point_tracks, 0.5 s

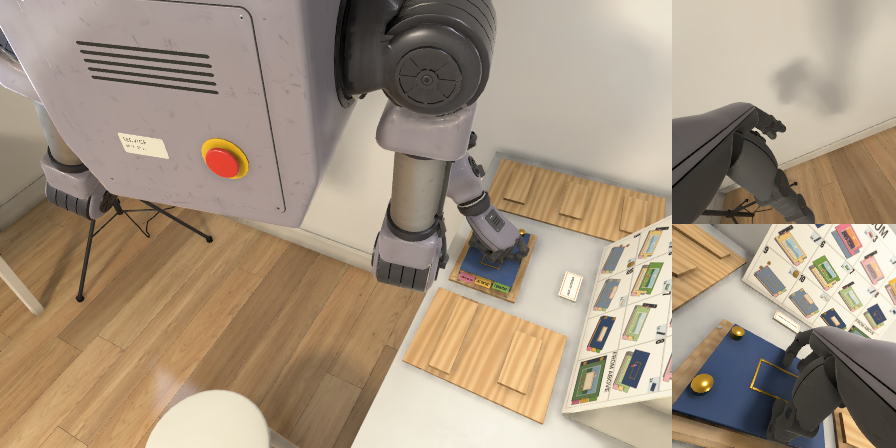R 341 68 1087, 6 68 73, 79 41 -45, 28, tips 14 18 108, 24 77 109, 5 45 63, -12 43 56, -28 40 51. L -336 -247 1257, 5 68 73, -28 71 -65, 96, tips 15 12 123, 26 -105 124, 5 -106 125, -16 -106 122, -40 -102 103. Base. Camera 1619, -5 -69 -73
0: (503.5, 216.0, 1.000)
1: (482.8, 249.7, 1.098)
2: (503.6, 259.6, 1.077)
3: (0.014, 0.018, 0.108)
4: (0.024, 0.077, 0.109)
5: (0.005, 0.045, 0.063)
6: (-0.012, 0.043, 0.056)
7: (-0.028, 0.040, 0.051)
10: (187.6, 81.2, 1.169)
11: (189.5, 137.9, 1.219)
12: (210.7, 110.8, 1.294)
13: (0.015, 0.012, 0.123)
14: (0.026, -0.105, 0.124)
15: (0.005, -0.106, 0.125)
16: (-0.016, -0.106, 0.122)
17: (-0.040, -0.102, 0.103)
base: (0.000, 0.000, 0.000)

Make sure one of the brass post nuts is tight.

0: (510.6, 199.9, 0.976)
1: (489.0, 235.9, 1.074)
2: (510.1, 245.6, 1.053)
4: (0.024, 0.076, 0.109)
5: (0.005, 0.044, 0.070)
6: (-0.012, 0.041, 0.063)
7: (-0.028, 0.039, 0.057)
